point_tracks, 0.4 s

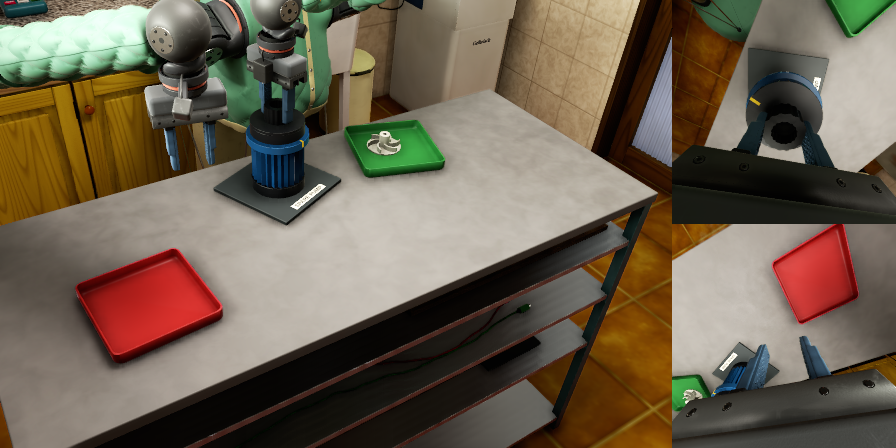R -223 -103 1041, -4 78 62, -93 20 -31, 44. L -113 -216 1276, -5 78 62, 76 43 -49, 46. Camera 1658, 4 -78 -62
0: (184.3, 87.2, 0.966)
1: (211.9, 153.6, 1.051)
2: (171.3, 160.5, 1.031)
10: (275.4, 50.9, 1.202)
11: (288.5, 116.1, 1.260)
12: (263.9, 104.1, 1.292)

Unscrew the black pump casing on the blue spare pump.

0: (184.3, 86.8, 0.966)
1: (211.9, 153.2, 1.051)
2: (171.3, 160.1, 1.031)
10: (275.2, 50.5, 1.202)
11: (290.9, 109.0, 1.280)
12: (261.8, 110.5, 1.272)
